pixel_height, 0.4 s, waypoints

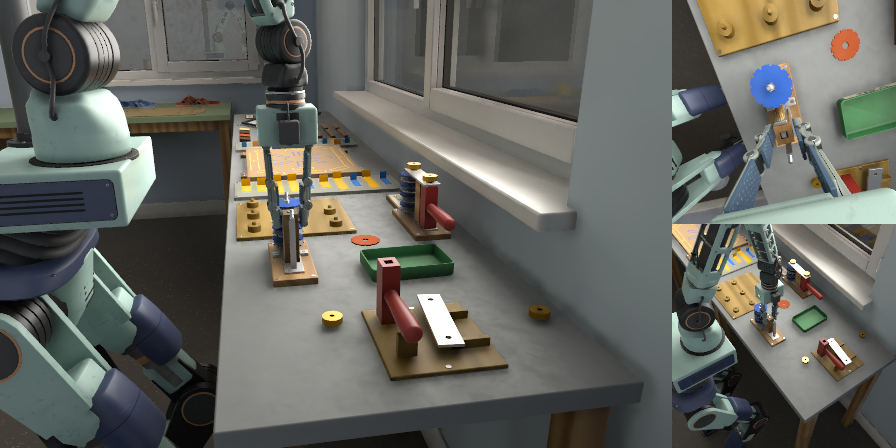R -82 291 901, 0 100 -1, 99 0 17, 33. Base. Camera 384, 0 33 95, 100 1 0

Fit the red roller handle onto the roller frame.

R289203111500500500504 B500500500
